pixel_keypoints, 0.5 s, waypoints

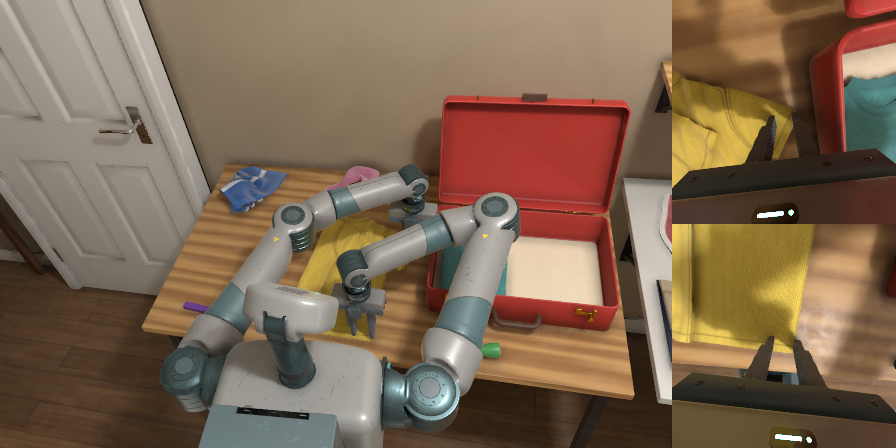R 72 281 1493, 12 69 71, 96 12 -27, 37. L 230 66 1673, 12 69 71, 95 12 -27, 30. Base. Camera 2050, -11 -69 -72

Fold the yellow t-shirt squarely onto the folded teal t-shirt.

R522621504 L576494504
